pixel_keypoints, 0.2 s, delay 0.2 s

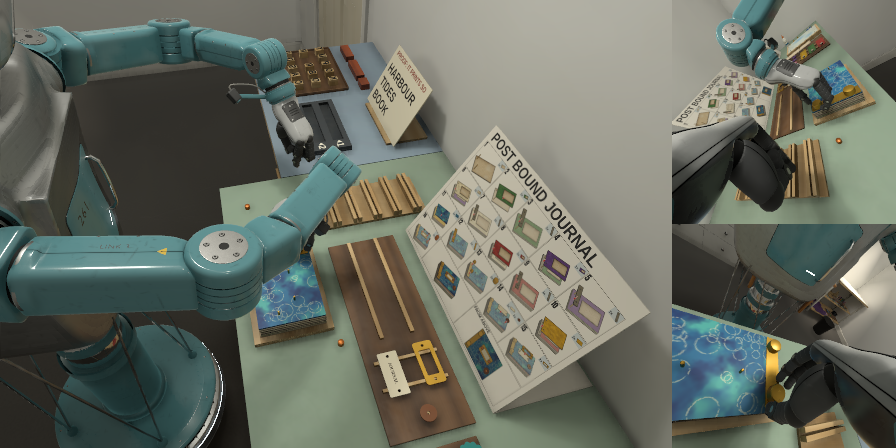R -80 40 928, 12 69 71, -93 -18 33, 31, tips 15 24 124, 22 70 125, 4 70 125. L -85 -136 1001, -1 67 74, -67 -55 49, 0, tips 21 -44 80, 17 -46 124, 6 -44 75. Base. Camera 781, 1 -67 -74

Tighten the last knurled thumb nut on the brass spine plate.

R448473489469521516451537485t500505500i499496500m500495500 L457338500t500500500i500499501m500500500
